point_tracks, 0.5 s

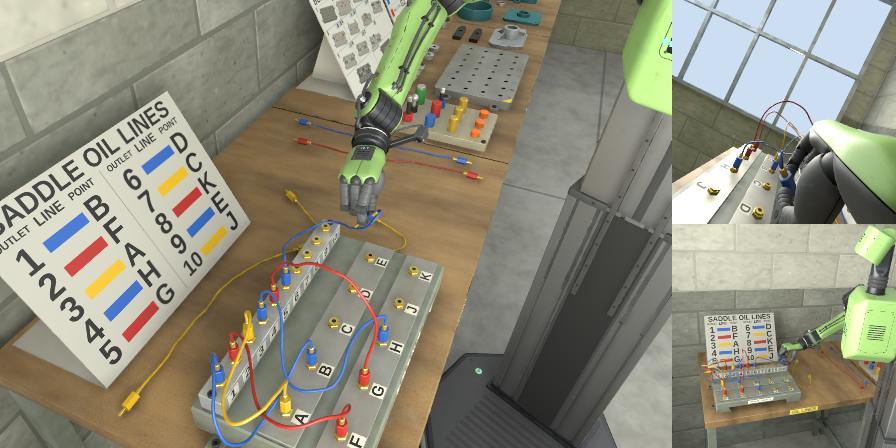R 48 6 848, -4 99 12, -32 10 -94, 1, tips 16 34 106, 19 56 108, 7 45 62, -10 43 56. Base. Camera 706, 3 -76 -65
0: (368.1, 152.9, 0.834)
1: (366.1, 226.1, 0.858)
2: (362.6, 227.5, 0.838)
3: (0.016, 0.034, 0.106)
4: (0.019, 0.056, 0.108)
5: (0.007, 0.045, 0.062)
6: (-0.010, 0.043, 0.056)
base: (0.000, 0.000, 0.000)

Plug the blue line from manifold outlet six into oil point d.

0: (360.9, 161.0, 0.806)
1: (362.6, 237.6, 0.820)
2: (353.1, 238.0, 0.807)
3: (0.020, 0.055, 0.094)
4: (0.023, 0.038, 0.096)
5: (0.007, 0.045, 0.063)
